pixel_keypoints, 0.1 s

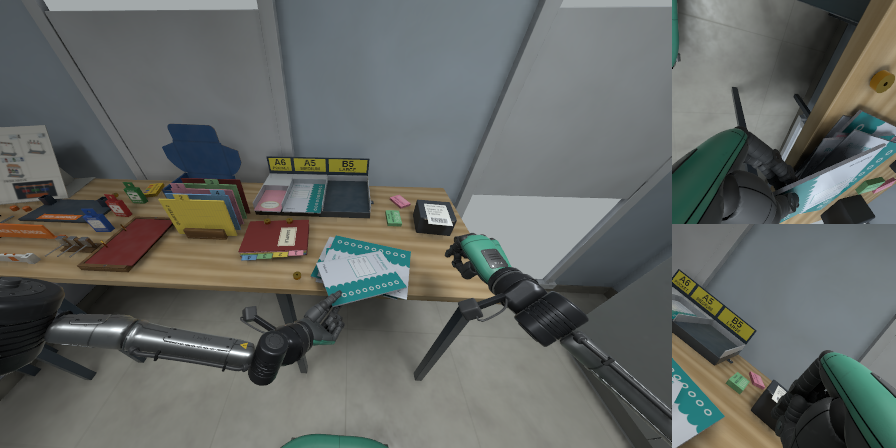R 273 74 536, -7 19 98, -10 -98 18, 0, tips 21 44 80, 18 48 125, 6 44 74, -10 40 66, -22 38 59. L 3 183 557, 63 -56 54, -5 -73 -68, 0, tips 15 -37 124, 23 -51 125, 7 -52 125, -10 -41 57, -22 -42 51. Base. Head 3 38. Camera 1402, 0 -76 -65

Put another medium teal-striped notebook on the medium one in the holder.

Rt500501500i500501500m500500500r500500501l500500501 L465667488497598480498604482t502480492i498509496m499509495r499499499l501501501 B500500500 E501500
